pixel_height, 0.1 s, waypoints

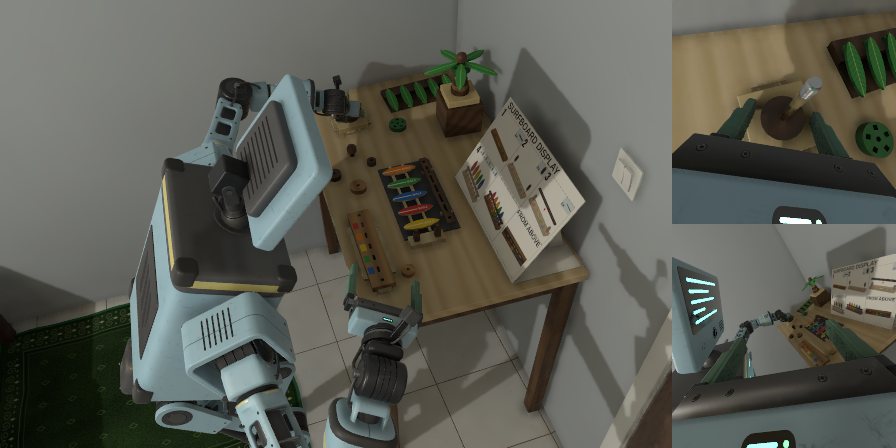R -5 943 701, 8 7 99, 92 39 -10, 110. L -88 1339 1702, 18 73 65, 97 -1 -26, 75. Base. Camera 1379, -7 74 67, 99 10 0

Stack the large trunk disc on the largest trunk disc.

R384279436500500500500 L345116070500511500501 B500500500
